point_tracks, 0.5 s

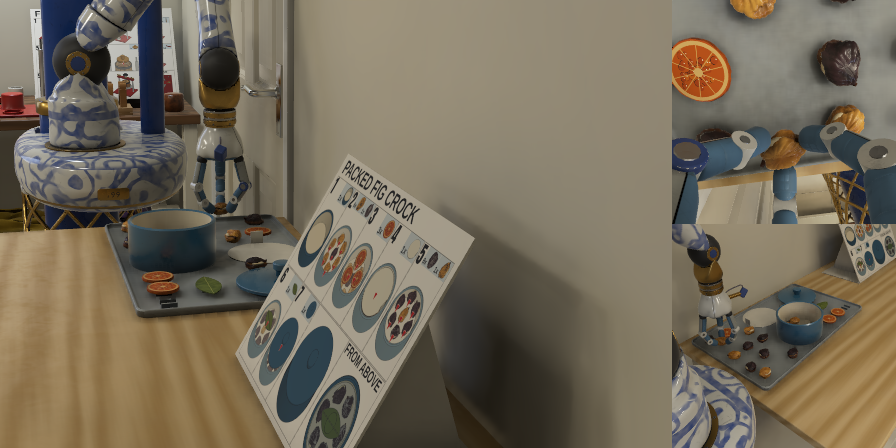R -214 -36 2081, -1 97 26, -92 -12 39, 25, tips 0 -20 146, 18 10 146, -18 11 146. Base. Camera 1341, 1 -97 -25
0: (219.1, 139.7, 2.050)
1: (230.6, 204.7, 2.072)
2: (209.4, 202.1, 2.089)
3: (0.000, -0.020, 0.146)
4: (0.018, 0.010, 0.146)
5: (-0.018, 0.011, 0.146)
base: (0.000, 0.000, 0.000)

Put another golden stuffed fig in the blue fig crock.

0: (206.2, 110.0, 1.969)
1: (213.8, 177.7, 1.993)
2: (200.1, 175.7, 2.006)
3: (0.000, -0.016, 0.145)
4: (0.014, 0.008, 0.144)
5: (-0.013, 0.007, 0.144)
